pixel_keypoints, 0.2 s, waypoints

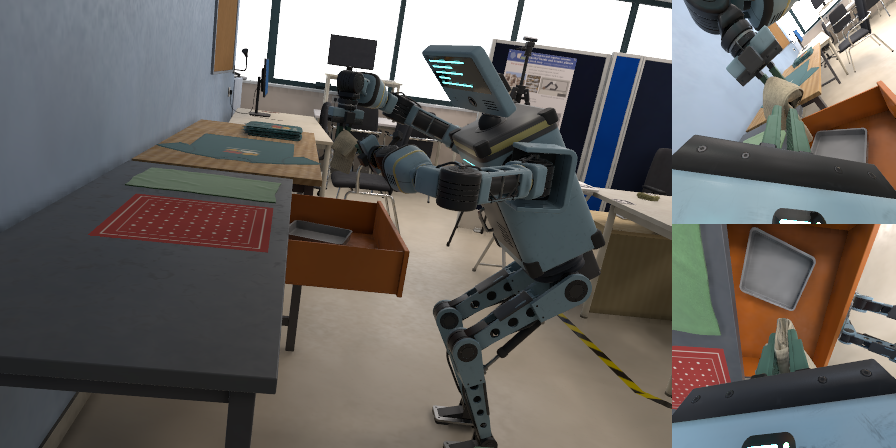R 19 -269 1856, -14 96 26, 92 3 39, 13. L 77 -239 1735, -36 -30 88, 45 78 45, 9. Base. Camera 618, 13 -95 -27

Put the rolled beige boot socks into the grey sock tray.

R510327500501380501508381499 L539397500526394501520378499 B502496500
